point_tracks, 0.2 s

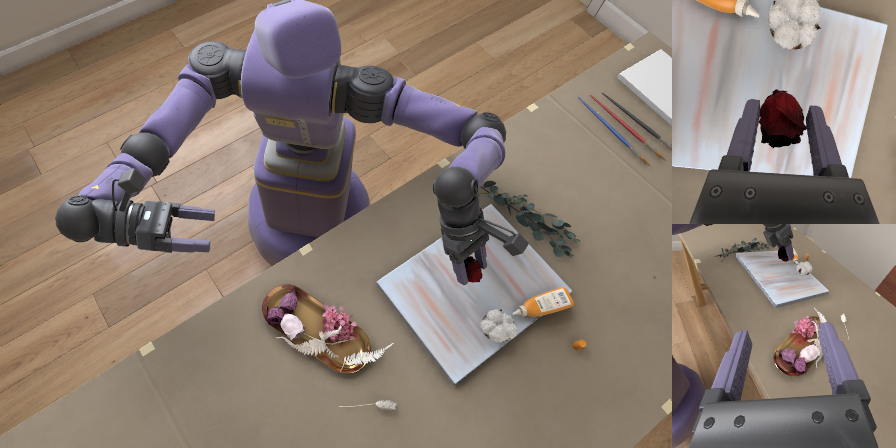R -202 9 752, 98 9 18, 7 70 -71, 57. L 239 80 863, 30 77 56, -78 54 -33, 39. Camera 906, 2 -43 -90
0: (120.9, 221.8, 0.730)
1: (206.5, 211.9, 0.780)
2: (200.4, 247.3, 0.725)
10: (460.1, 215.2, 0.796)
11: (459.1, 278.0, 0.853)
12: (482.0, 259.1, 0.872)

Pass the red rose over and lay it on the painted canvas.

0: (120.7, 221.8, 0.730)
1: (206.3, 211.8, 0.780)
2: (200.2, 247.2, 0.725)
10: (466.3, 223.6, 0.815)
11: (471.7, 282.8, 0.873)
12: (492.5, 262.0, 0.890)
